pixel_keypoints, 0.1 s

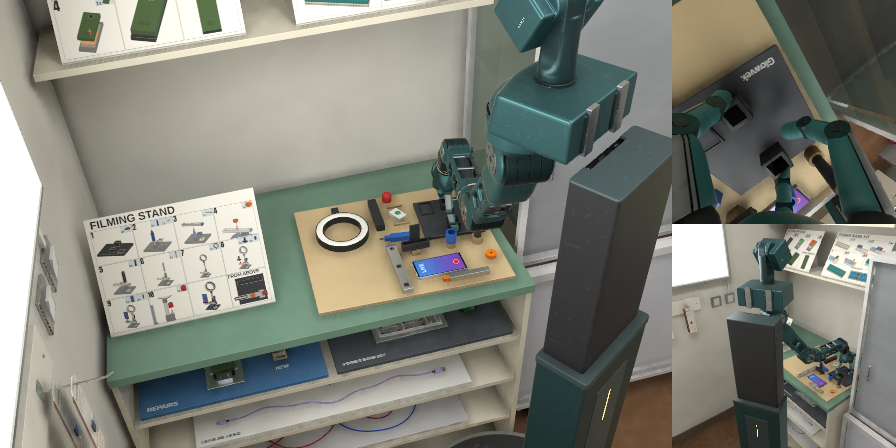R 350 -51 2095, 39 68 62, 59 34 -74, 88, tips 0 -74 152, 4 3 140, -68 39 153. Base. Camera 1375, -7 -77 -64

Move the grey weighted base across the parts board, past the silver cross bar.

R612420496612458494635475500t500540499i500500500m550473498 B500500500
